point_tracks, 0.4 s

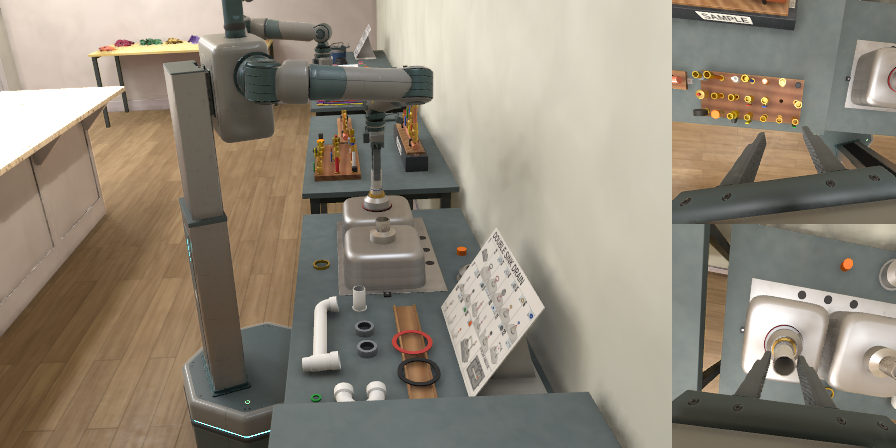R 145 -178 2143, 4 91 41, 3 41 -91, 47. L -45 -533 2501, 4 91 41, 25 39 -89, 67. Base. Camera 984, -4 -91 -42
0: (374.8, 141.2, 2.093)
1: (374.5, 170.3, 2.173)
2: (376.2, 176.6, 2.112)
10: (323.0, 67.0, 2.452)
11: (326.8, 98.2, 2.463)
12: (322.0, 94.0, 2.540)
base: (0.000, 0.000, 0.000)

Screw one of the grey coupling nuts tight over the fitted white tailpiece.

0: (374.5, 133.2, 2.080)
1: (374.2, 162.8, 2.161)
2: (375.9, 168.9, 2.099)
